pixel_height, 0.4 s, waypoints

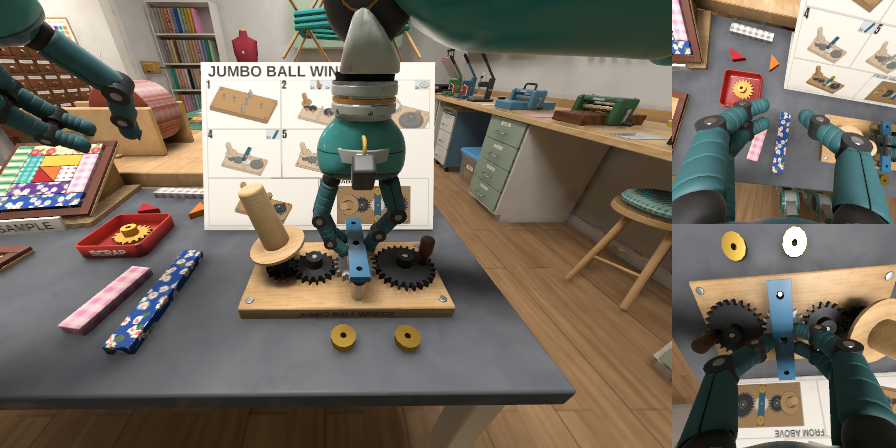R 26 183 252, 0 100 0, -100 0 1, 17, tips 0 -17 146, 12 16 147, -12 17 146. L -244 50 265, -1 81 58, 99 -7 10, 31, tips 0 25 146, 12 -24 147, -12 -23 146. Base. Head 0 32. Camera 251, 0 53 85, 100 0 0

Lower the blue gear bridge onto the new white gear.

R355245059501498500485t500513495i500487495m500492498 L099127201500500500501t500500500i500501500m500500500 B500500500 E503497
